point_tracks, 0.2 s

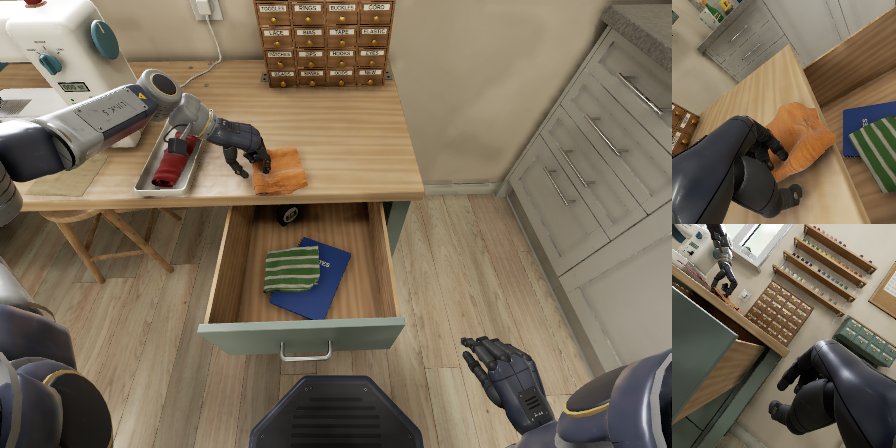R 241 230 541, -25 -20 95, -22 -94 -25, 6, tips 16 32 124, 16 61 125, 6 43 75, -10 40 66, -21 39 59. L -190 -124 696, 8 56 83, -98 21 -5, 19, tips 15 -22 124, 15 -71 125, 6 -43 74, -10 -41 65, -21 -39 59. Base. Head 0 55. Camera 744, 0 -57 -82
0: (523.6, 399.3, 0.427)
1: (468.1, 355.1, 0.544)
2: (466.5, 343.4, 0.537)
3: (0.016, 0.032, 0.124)
4: (0.016, 0.061, 0.125)
5: (0.006, 0.043, 0.075)
6: (-0.010, 0.040, 0.066)
7: (-0.021, 0.039, 0.059)
10: (235.7, 128.1, 0.597)
11: (245.8, 172.0, 0.695)
12: (262.4, 168.5, 0.697)
13: (0.015, -0.022, 0.124)
14: (0.015, -0.071, 0.125)
15: (0.006, -0.043, 0.074)
16: (-0.010, -0.041, 0.065)
17: (-0.021, -0.039, 0.059)
base: (0.000, 0.000, 0.000)
head: (0.001, 0.961)

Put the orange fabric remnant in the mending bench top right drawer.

0: (523.6, 399.1, 0.427)
1: (468.1, 355.1, 0.544)
2: (466.5, 343.2, 0.537)
3: (0.015, 0.032, 0.124)
10: (235.9, 129.0, 0.598)
11: (250.2, 171.7, 0.697)
12: (258.6, 170.0, 0.698)
13: (0.016, -0.042, 0.119)
14: (0.017, -0.053, 0.120)
15: (0.006, -0.043, 0.071)
16: (-0.010, -0.041, 0.063)
17: (-0.020, -0.040, 0.056)
